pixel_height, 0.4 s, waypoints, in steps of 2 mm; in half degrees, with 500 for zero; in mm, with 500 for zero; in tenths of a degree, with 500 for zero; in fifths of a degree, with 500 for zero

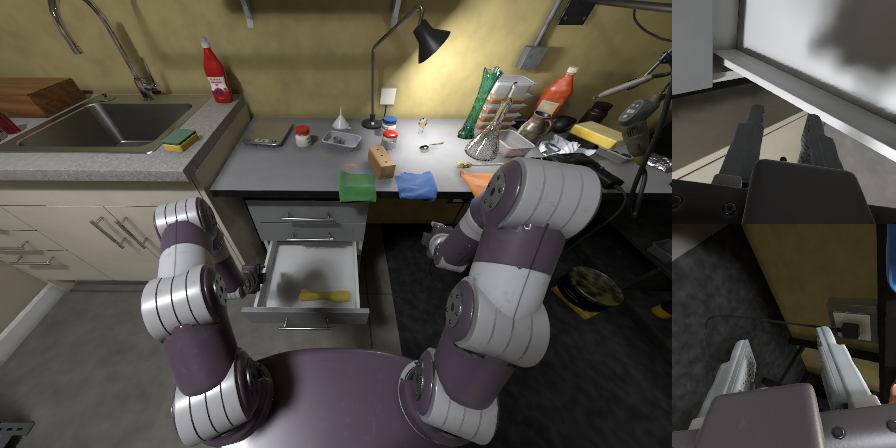R 320 571 467, 23 59 78, 17 -81 56, 54. L -290 769 437, 0 76 65, 0 65 -76, 34. Base. Head 0 48. Camera 1291, 0 74 67, 100 0 0

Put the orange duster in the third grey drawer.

R485213396545513483497 L260272261 B500500500
